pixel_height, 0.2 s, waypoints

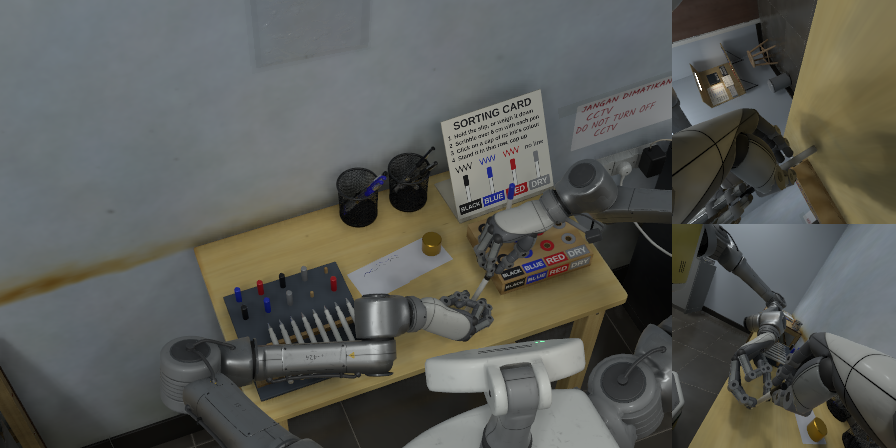R 245 1468 1090, -33 93 -16, -93 -35 -15, 4, tips 16 38 134, 26 58 136, 7 58 135, -11 44 71. L 209 1550 1070, 51 33 80, -79 -18 58, 17, tips 16 -34 134, 25 -67 135, 7 -68 135, -11 -41 66. Base. Camera 1602, -3 77 63, 100 3 0

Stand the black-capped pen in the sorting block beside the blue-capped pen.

R492266134500500500496t501516495i498494497m500495497r500500498 L471301052500500500503t500501500i500499500m500499500r500498504 B500500500
